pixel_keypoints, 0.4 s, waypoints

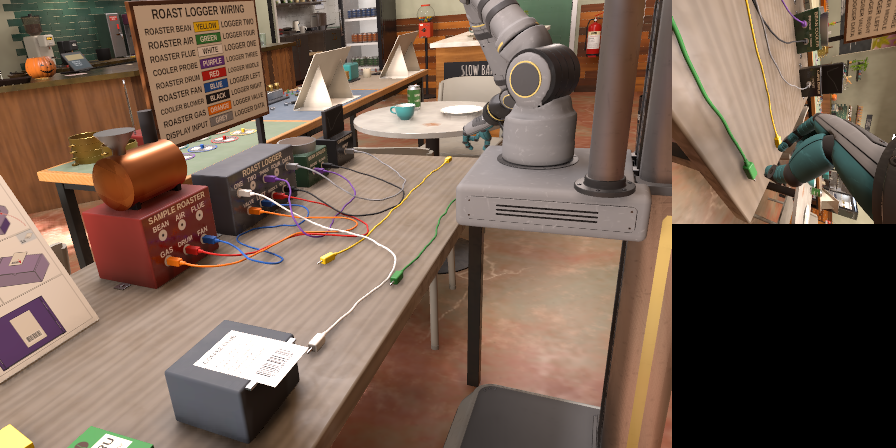R 388 -211 1447, 31 54 78, -90 -10 43, 14, tips 13 21 105, 13 58 105, 6 36 62. Base. Camera 448, -8 -92 -37

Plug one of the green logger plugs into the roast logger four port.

R638365539649408536637408536t500500500i500500500m500500500
